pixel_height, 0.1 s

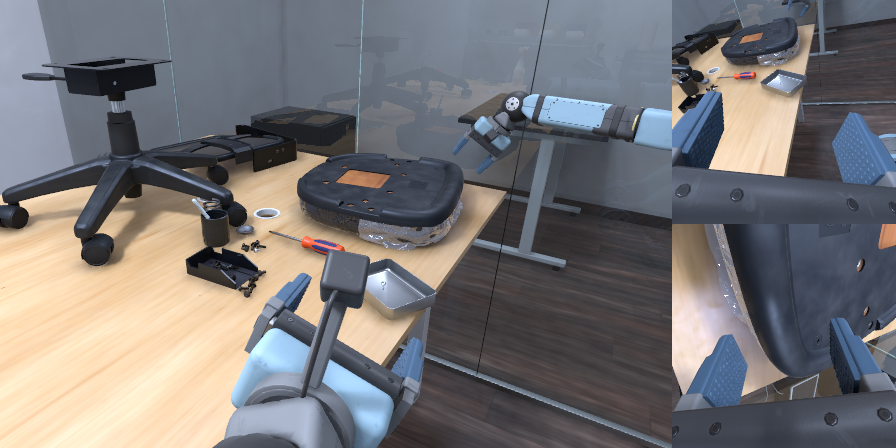R 362 357 1202, -54 83 13, -80 -56 20, 72. L 16 239 309, 31 7 95, 87 38 -31, 94. Camera 492, 1 42 91, 100 -2 0

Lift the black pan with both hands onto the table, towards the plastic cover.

R467159132500500500495 L348330253
